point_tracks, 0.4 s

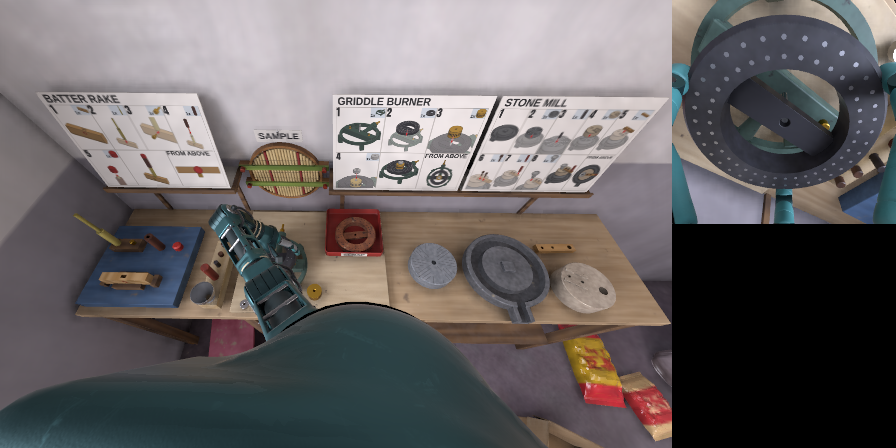R -218 107 854, 0 55 83, -99 12 -8, 148, tips 0 -86 151, 76 44 150, -75 43 150. Base. Camera 1715, 0 -55 -84
0: (262.4, 236.7, 0.754)
1: (295.6, 251.4, 0.861)
2: (245.6, 257.7, 0.847)
3: (0.000, -0.086, 0.151)
4: (0.076, 0.044, 0.150)
5: (-0.075, 0.043, 0.150)
base: (0.000, 0.000, 0.000)

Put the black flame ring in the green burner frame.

0: (264.0, 240.4, 0.771)
1: (295.4, 254.5, 0.878)
2: (248.3, 260.5, 0.865)
3: (0.000, -0.049, 0.156)
4: (0.019, 0.015, 0.154)
5: (-0.020, 0.012, 0.153)
